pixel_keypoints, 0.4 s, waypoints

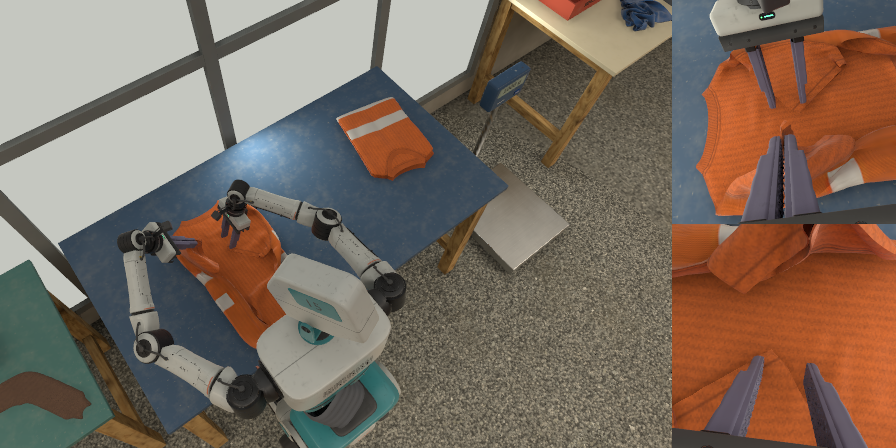R -383 56 1852, -28 62 74, -61 -70 36, 44. L -477 63 1716, 41 5 91, 61 73 -31, 3. Base. Camera 1684, 3 -49 -87

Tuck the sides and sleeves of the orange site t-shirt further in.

R398494507 L330526500357529501355525499 B500500500
